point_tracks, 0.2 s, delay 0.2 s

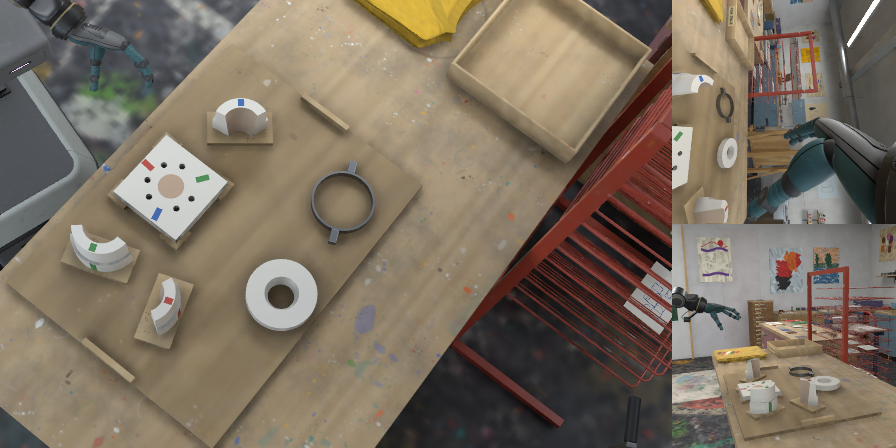R -362 -238 1660, 16 86 48, 98 -7 -20, 81, tips 13 -10 103, 18 89 104, 3 90 105. Base. Camera 1847, 12 -33 -94
0: (100.5, 13.3, 1.602)
1: (92.5, 84.9, 1.670)
2: (148.2, 78.9, 1.650)
3: (0.013, -0.010, 0.103)
4: (0.018, 0.089, 0.104)
5: (0.003, 0.090, 0.105)
base: (0.000, 0.000, 0.000)

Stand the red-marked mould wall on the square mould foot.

0: (97.2, 23.0, 1.635)
1: (75.3, 94.0, 1.680)
2: (135.2, 90.1, 1.696)
